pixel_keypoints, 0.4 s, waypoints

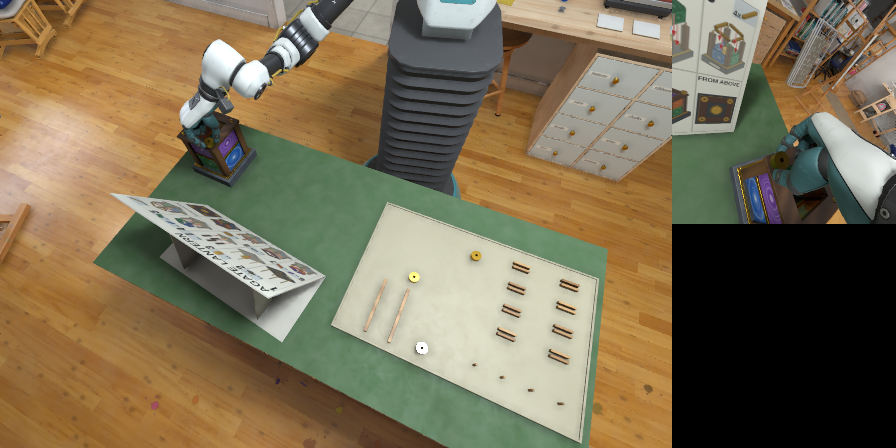R -336 -219 870, 2 46 89, -95 28 -12, 9, tips 11 29 125, 19 63 125, 7 45 74, -10 41 66, -21 40 60. Base. Camera 823, -4 -47 -88

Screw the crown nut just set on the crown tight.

R354323500379372500366378499t504494500i496506500m500500500r500500499l500500500 B500500500
